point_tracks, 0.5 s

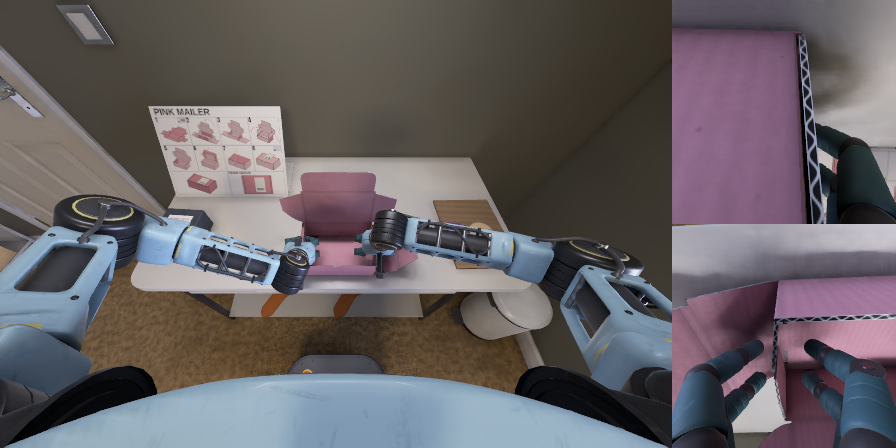R 109 71 665, 1 26 97, -100 -3 2, 38, tips 18 -27 131, 19 27 131, -19 26 131, -19 -26 131. L -97 63 691, 0 -19 98, -100 1 0, 7, tips 18 14 129, 19 -9 128, -19 -9 129, -19 13 129. Base. Head 0 55. Camera 637, 0 -57 -82
0: (379.0, 239.2, 0.549)
1: (381.5, 247.2, 0.664)
2: (362.0, 246.6, 0.666)
3: (0.018, -0.027, 0.131)
4: (0.019, 0.027, 0.131)
5: (-0.019, 0.026, 0.131)
6: (-0.019, -0.026, 0.131)
10: (297.1, 256.4, 0.573)
11: (299.1, 243.5, 0.691)
12: (307.9, 243.4, 0.691)
13: (0.018, 0.014, 0.129)
14: (0.019, -0.009, 0.128)
15: (-0.019, -0.009, 0.129)
16: (-0.019, 0.013, 0.129)
base: (0.000, 0.000, 0.000)
head: (0.000, 0.962)

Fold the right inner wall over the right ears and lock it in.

0: (395.8, 212.6, 0.512)
1: (395.3, 233.6, 0.621)
2: (369.8, 233.1, 0.617)
3: (0.018, -0.035, 0.131)
4: (0.019, 0.034, 0.131)
5: (-0.019, 0.034, 0.131)
6: (-0.019, -0.034, 0.131)
10: (296.9, 257.7, 0.578)
11: (299.4, 243.6, 0.695)
12: (307.0, 243.6, 0.695)
13: (0.018, 0.013, 0.129)
14: (0.019, -0.006, 0.127)
15: (-0.019, -0.005, 0.127)
16: (-0.019, 0.007, 0.127)
head: (-0.003, 0.961)
